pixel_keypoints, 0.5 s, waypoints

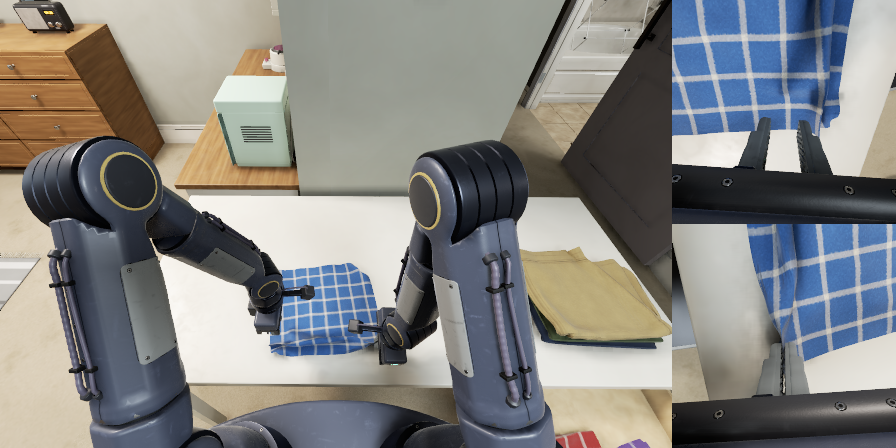R 104 286 741, -13 49 86, 0 -87 49, 2. L -146 245 751, 0 66 75, 0 75 -66, 26. Base. Head 0 49. Camera 1577, 0 -66 -75

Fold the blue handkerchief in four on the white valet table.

R557662500542681502542670498 L434616542441664535443634540 B500500500
